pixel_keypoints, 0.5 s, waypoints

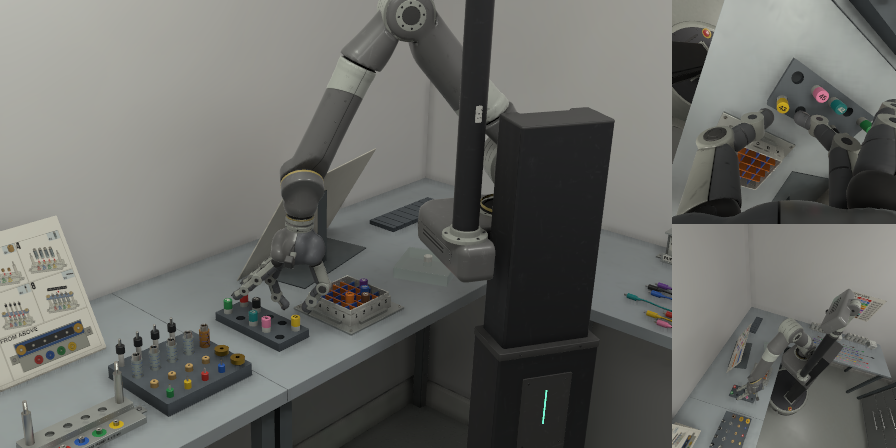R -87 168 1973, -6 92 39, -97 -14 18, 27, tips 0 -26 175, 30 123 159, 0 24 178, -30 123 158. Camera 976, 1 -93 -37

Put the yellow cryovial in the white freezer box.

R462543501467621501449617500t500500500i500502498m500500500r500502498
